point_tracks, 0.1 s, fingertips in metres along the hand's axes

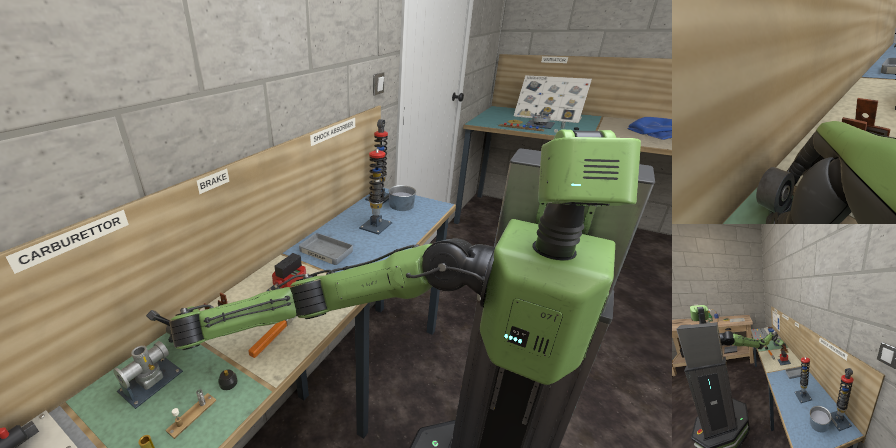R -431 296 1051, -59 61 52, 25 -48 84, 11, tips 15 28 124, 15 64 125, 7 44 67, -10 40 59. Base. Camera 768, -3 -88 -48
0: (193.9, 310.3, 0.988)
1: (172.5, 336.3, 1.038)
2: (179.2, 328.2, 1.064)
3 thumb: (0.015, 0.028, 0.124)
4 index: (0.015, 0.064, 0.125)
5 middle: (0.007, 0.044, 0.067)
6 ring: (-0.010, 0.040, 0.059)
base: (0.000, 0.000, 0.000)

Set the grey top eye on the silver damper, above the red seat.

0: (193.9, 305.7, 0.972)
1: (173.9, 329.8, 1.029)
2: (178.6, 324.5, 1.046)
3 thumb: (0.016, 0.043, 0.120)
4 index: (0.017, 0.049, 0.121)
5 middle: (0.007, 0.044, 0.065)
6 ring: (-0.010, 0.041, 0.057)
